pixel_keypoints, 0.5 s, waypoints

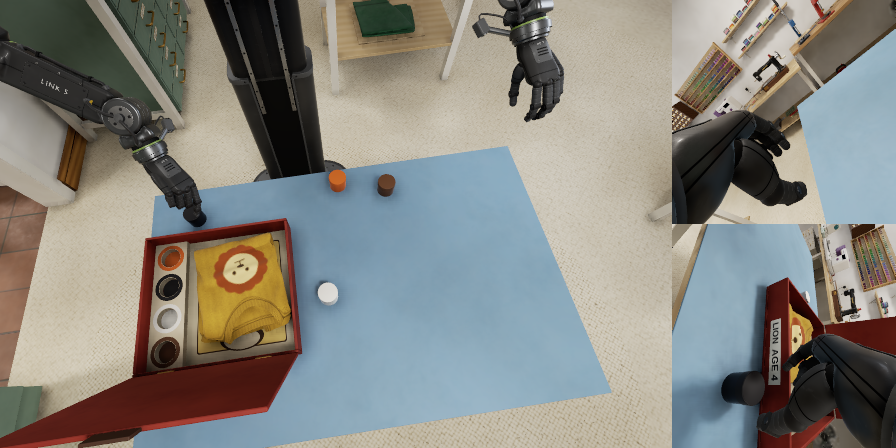R -333 -42 744, -18 70 69, 86 46 -23, 37, tips 13 5 105, 13 74 105, 5 37 63, -9 34 56, -18 33 50. L 361 -225 658, 12 61 78, -29 -73 62, 40, tips 12 -13 104, 18 -66 105, 3 -66 105, -10 -66 102, -23 -68 92. Base. Camera 1529, -4 -40 -91

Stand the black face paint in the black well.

R350420558347472553367492552t500500500i500500500m500500500r500500500l500500500 L706232500675315497693338503t500501500i500500500m500499500r500500500l500500501 B500500500
